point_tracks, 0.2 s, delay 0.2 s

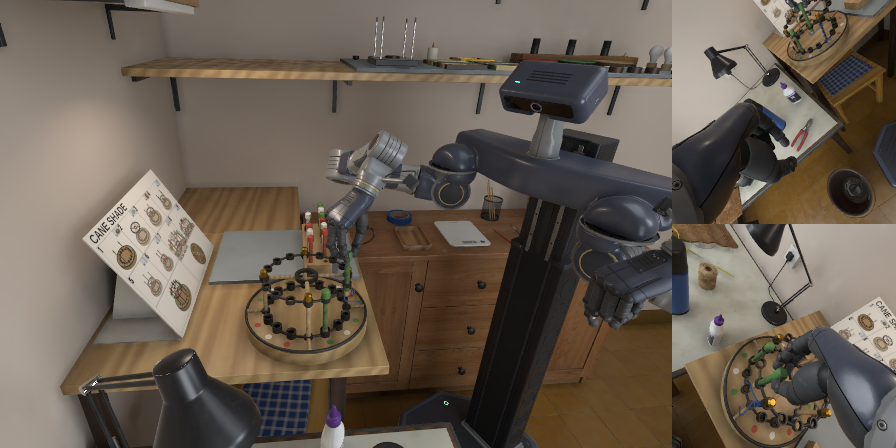R 27 64 854, 0 91 41, -80 25 -55, 11, tips 15 34 125, 25 59 126, 6 60 125, -10 43 56, -22 42 51. L 435 156 637, -3 89 45, 100 6 -4, 7, tips 15 -31 125, 15 -62 125, 6 -44 74, -10 -41 66, -21 -39 59. Base. Camera 639, 3 -90 -44
0: (348.4, 200.8, 0.804)
1: (353.0, 250.4, 0.862)
2: (341.9, 254.5, 0.845)
3: (0.015, 0.034, 0.125)
4: (0.025, 0.059, 0.126)
5: (0.006, 0.060, 0.125)
6: (-0.010, 0.043, 0.056)
7: (-0.022, 0.042, 0.051)
10: (631.1, 255.6, 0.583)
11: (612.3, 319.7, 0.636)
12: (595.3, 318.6, 0.638)
13: (0.015, -0.031, 0.125)
14: (0.015, -0.062, 0.125)
15: (0.006, -0.044, 0.074)
16: (-0.010, -0.041, 0.066)
17: (-0.021, -0.039, 0.059)
base: (0.000, 0.000, 0.000)

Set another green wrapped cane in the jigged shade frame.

0: (347.4, 221.8, 0.826)
1: (350.0, 269.6, 0.881)
2: (343.0, 272.4, 0.870)
3: (0.019, 0.049, 0.120)
4: (0.022, 0.049, 0.123)
5: (0.006, 0.054, 0.122)
6: (-0.010, 0.042, 0.056)
7: (-0.021, 0.041, 0.051)
10: (630.9, 255.5, 0.584)
11: (612.2, 319.6, 0.637)
12: (595.2, 318.5, 0.638)
13: (0.015, -0.032, 0.125)
14: (0.015, -0.063, 0.125)
15: (0.006, -0.044, 0.075)
